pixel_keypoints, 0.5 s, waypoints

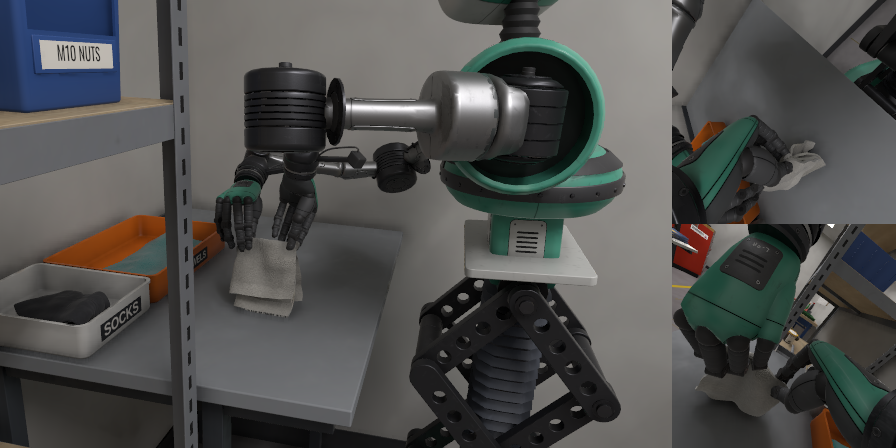R -173 37 1044, -1 99 -14, -13 -14 -98, 5, tips 18 32 125, 22 51 126, 9 53 128, -12 47 122, -28 49 109. L -80 39 1034, -27 96 -10, -13 -14 -98, 3, tips 12 -36 124, 17 -55 124, 3 -54 126, -13 -50 122, -28 -51 110. Base. Camera 470, 5 -96 -29

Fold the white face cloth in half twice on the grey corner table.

R425449582425534580424532587t503540480i496476487m496485492r500500500l500501500 L485453582468534587470535580t509462479i503516493m502511494r500501500l500500500 B500500500
